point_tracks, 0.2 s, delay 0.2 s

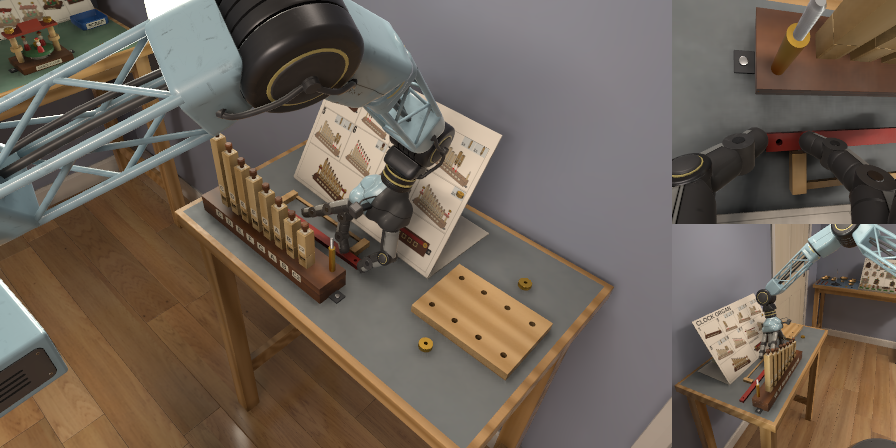R 38 57 1063, -38 74 56, -65 -64 41, 30, tips 0 -28 176, 30 123 158, 0 26 178, -30 123 159. Camera 796, 0 -73 -68
0: (380.7, 205.5, 0.996)
1: (363.1, 260.6, 1.052)
2: (346.0, 243.5, 1.073)
3: (0.000, -0.028, 0.176)
4: (0.030, 0.123, 0.158)
5: (0.000, 0.026, 0.178)
6: (-0.030, 0.123, 0.159)

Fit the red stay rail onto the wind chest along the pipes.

0: (355.3, 189.8, 1.030)
1: (339.4, 243.9, 1.086)
2: (323.4, 227.7, 1.107)
3: (0.000, -0.027, 0.176)
4: (0.030, 0.125, 0.156)
5: (0.000, 0.025, 0.178)
6: (-0.030, 0.126, 0.156)
